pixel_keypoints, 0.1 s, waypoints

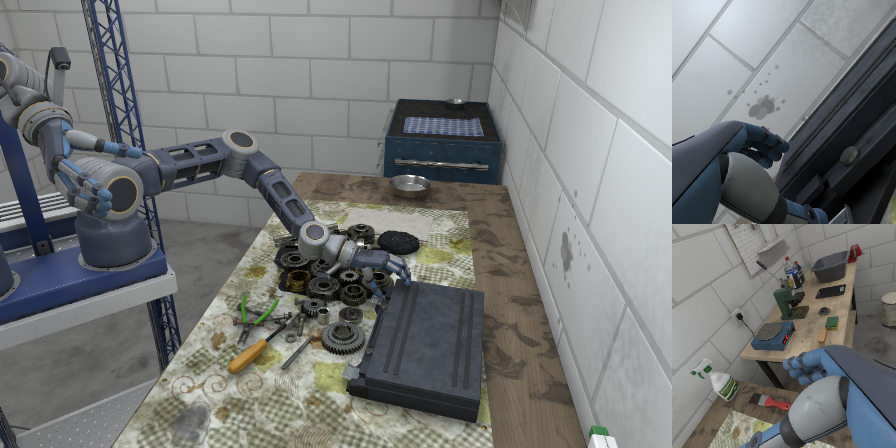R -282 -65 639, 92 34 20, -9 67 -74, 81, tips 13 -10 103, 18 89 104, 3 90 105, -11 90 102. L 133 146 1153, 58 79 21, -77 44 47, 65, tips 13 0 104, 18 -77 105, 3 -77 105, -10 -77 102. Camera 717, 0 -89 -46

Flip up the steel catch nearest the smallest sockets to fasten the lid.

R189372500299392500268460500 L522529491535600495568577490t500504500i500493500m500493500r500493500
